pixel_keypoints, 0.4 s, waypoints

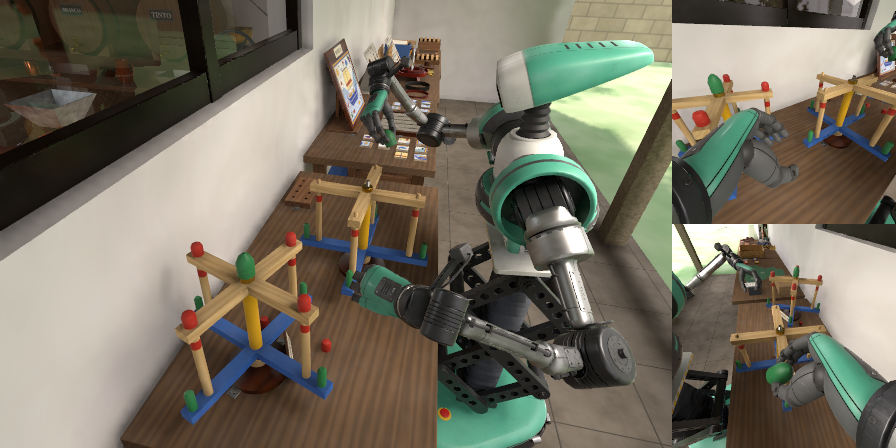R 153 -252 1135, 41 90 19, -67 43 -61, 26, tips 15 27 124, 24 68 125, 6 68 125, -10 42 56, -22 42 51. L 95 123 759, 13 29 95, 85 46 -26, 46, tips 15 -16 124, 21 -78 125, 4 -77 125, -13 -78 121, -28 -80 109. Base. Camera 774, 2 -83 -56

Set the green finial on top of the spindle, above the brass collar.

R519272384545334371537338378t501516496i499491498m500493498r500500500l501499501 L547579500562605501534582499t500500500m500500500r500500500l500500500 B500500500
